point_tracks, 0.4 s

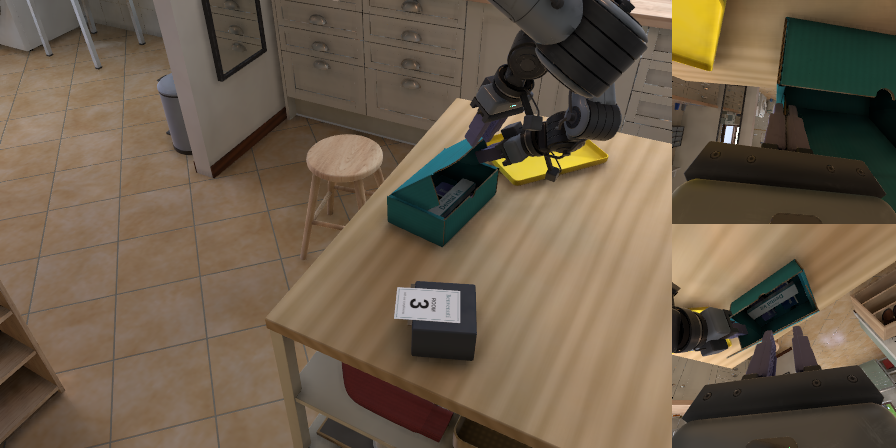R 277 -171 1191, -23 54 81, -86 28 -43, 26. L 333 -156 1391, -58 13 80, -67 48 -56, 6. Base. Camera 904, -7 -76 -64
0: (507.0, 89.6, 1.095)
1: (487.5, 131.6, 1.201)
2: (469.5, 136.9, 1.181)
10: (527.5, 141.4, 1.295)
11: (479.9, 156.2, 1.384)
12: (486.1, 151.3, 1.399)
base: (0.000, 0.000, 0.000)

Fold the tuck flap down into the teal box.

0: (493.9, 87.1, 1.121)
1: (481.6, 132.8, 1.222)
2: (462.7, 137.4, 1.205)
10: (527.2, 141.5, 1.295)
11: (480.0, 156.1, 1.385)
12: (485.6, 151.8, 1.398)
